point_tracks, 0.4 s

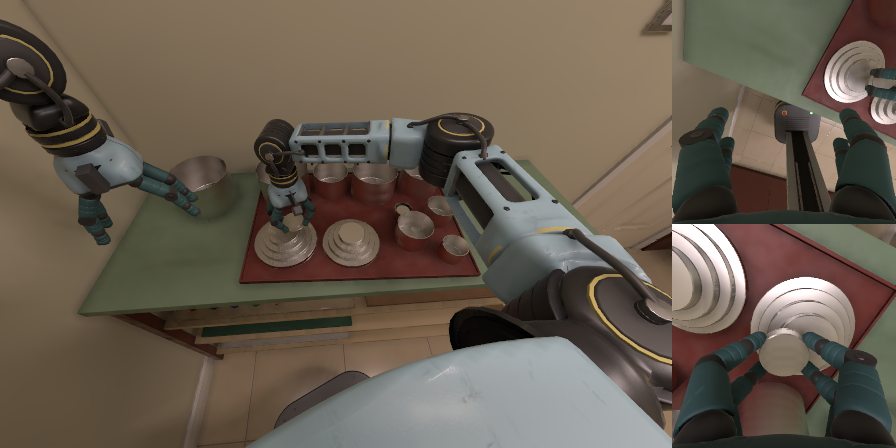R -111 -10 609, 0 64 77, -91 33 -27, 36, tips 20 -25 130, 19 27 130, -19 26 131, -19 -27 130. L -310 -14 389, 0 62 78, 89 -35 28, 112, tips 19 66 131, 19 -66 131, -19 -66 131, -19 66 131. Base. Camera 566, 0 -62 -78
0: (284.7, 183.6, 0.516)
1: (302.5, 215.5, 0.616)
2: (282.1, 222.5, 0.601)
3: (0.020, -0.025, 0.130)
4: (0.019, 0.027, 0.130)
5: (-0.019, 0.026, 0.131)
6: (-0.019, -0.027, 0.130)
10: (88.6, 152.0, 0.295)
11: (190.4, 201.4, 0.407)
12: (101.5, 228.4, 0.370)
13: (0.019, 0.066, 0.131)
14: (0.019, -0.066, 0.131)
15: (-0.019, -0.066, 0.131)
16: (-0.019, 0.066, 0.131)
base: (0.000, 0.000, 0.000)

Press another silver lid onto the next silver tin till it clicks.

0: (327.3, 161.6, 0.512)
1: (336.9, 200.3, 0.605)
2: (321.7, 204.2, 0.596)
3: (0.019, 0.000, 0.120)
4: (0.019, -0.012, 0.111)
5: (-0.019, -0.012, 0.112)
6: (-0.019, 0.013, 0.111)
10: (89.3, 151.8, 0.295)
11: (190.9, 201.3, 0.407)
12: (102.0, 228.2, 0.370)
